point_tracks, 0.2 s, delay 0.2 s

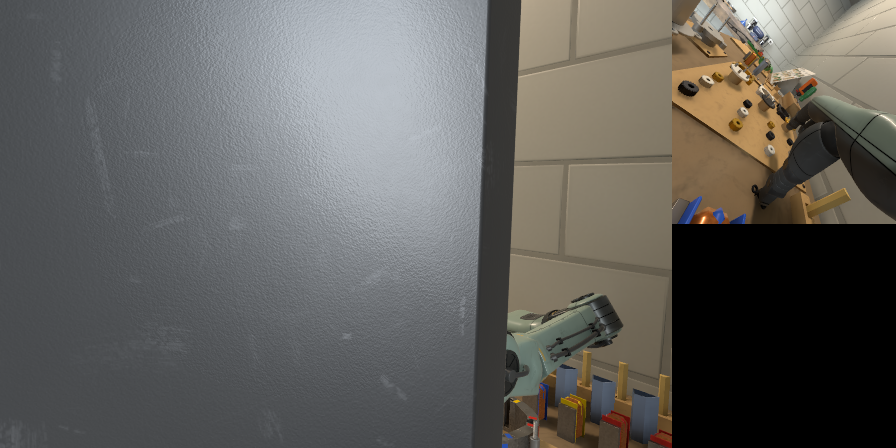R 373 303 1007, 0 85 53, -44 -48 76, 76, tips 19 -8 149, 19 121 150, 8 52 90, -13 49 80. Base. Camera 431, 1 -100 -9
0: (518.0, 321.5, 0.943)
1: (522.8, 378.0, 0.970)
2: (490.8, 346.8, 1.043)
3: (0.019, -0.008, 0.149)
4: (0.019, 0.121, 0.150)
5: (0.008, 0.052, 0.090)
6: (-0.013, 0.049, 0.080)
base: (0.000, 0.000, 0.000)

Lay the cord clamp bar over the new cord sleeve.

0: (519.5, 300.3, 0.939)
1: (523.7, 357.5, 0.967)
2: (491.7, 327.3, 1.040)
3: (0.019, -0.009, 0.149)
4: (0.019, 0.122, 0.150)
base: (0.000, 0.000, -0.001)
